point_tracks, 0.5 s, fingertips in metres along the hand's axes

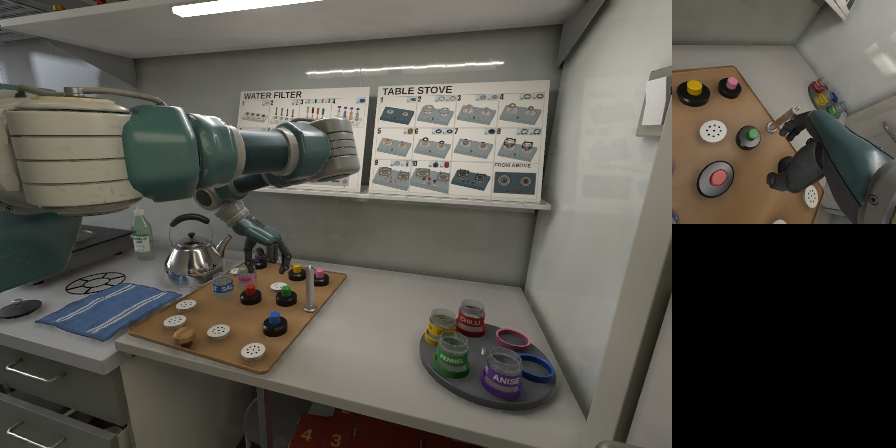R -171 108 811, 0 97 26, 100 -1 4, 60, tips 15 9 125, 24 84 126, 7 84 125, -10 40 66, -22 40 59. Base. Camera 1303, 0 -96 -27
0: (262.9, 219.7, 0.780)
1: (249.3, 267.0, 0.809)
2: (282.0, 266.5, 0.812)
3 thumb: (0.015, 0.009, 0.125)
4 index: (0.024, 0.084, 0.126)
5 middle: (0.007, 0.084, 0.125)
6 ring: (-0.010, 0.040, 0.066)
7 little: (-0.022, 0.040, 0.059)
base: (0.000, 0.000, 0.000)

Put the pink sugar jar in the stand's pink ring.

0: (244.5, 214.0, 0.884)
1: (232.4, 257.1, 0.905)
2: (262.2, 254.5, 0.926)
4 index: (0.024, 0.085, 0.126)
5 middle: (0.006, 0.085, 0.125)
7 little: (-0.021, 0.039, 0.059)
